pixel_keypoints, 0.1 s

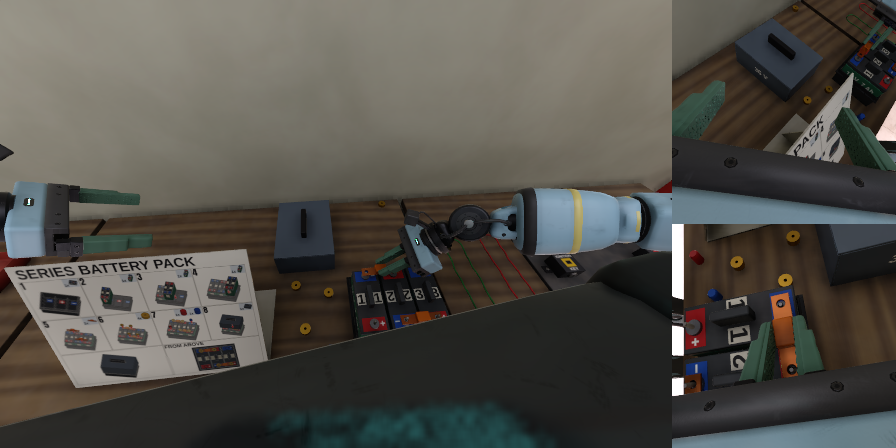R 114 102 541, -71 51 48, -10 -75 65, 19. L -340 -10 381, 64 -1 77, 62 60 -51, 110. Base. Camera 615, 0 -66 -75

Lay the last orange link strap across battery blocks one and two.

R590531512547570522544559499 L178488499 B500500500
